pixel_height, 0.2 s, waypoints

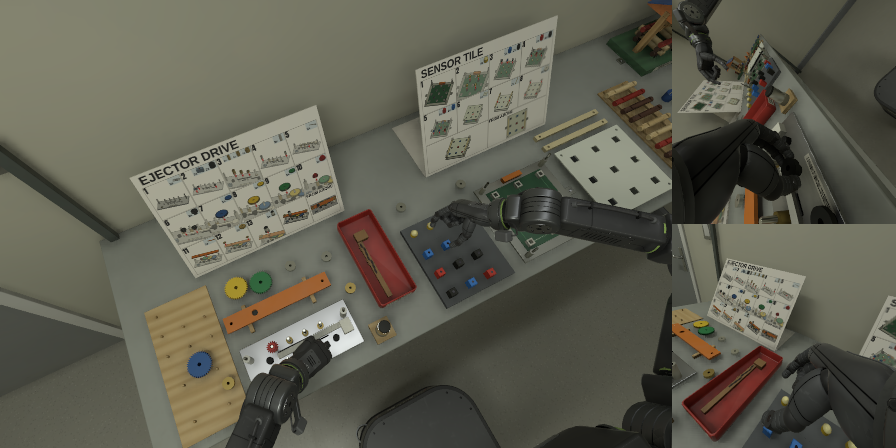R 235 777 327, -40 87 -30, -61 -1 79, 31, tips 13 10 105, 12 70 105, 5 37 62, -8 34 55, -18 33 50. L -49 889 81, -14 97 19, -81 0 -59, 18, tips 13 -23 105, 20 -53 105, 6 -53 105, -8 -34 52, -17 -33 47. Base. Camera 940, 0 91 41, 100 0 0

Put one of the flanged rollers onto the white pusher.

R443232162500500500501t500500500i500500500m500500499r500500500l500500500 L308346062500500500485t501488497i499506498m500506497r500500498l500500498 B500500500
